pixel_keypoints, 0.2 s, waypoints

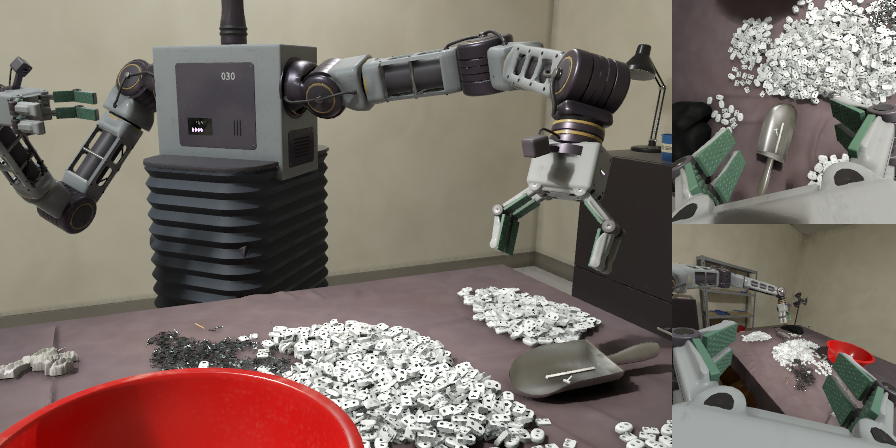R -460 -193 1081, 91 16 -37, -41 33 -85, 112. L 262 45 774, -25 97 -7, -76 -15 63, 112. Camera 383, 0 -97 -23

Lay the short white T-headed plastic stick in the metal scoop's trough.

R185323500263323500204343500 L731415500660539501763570501
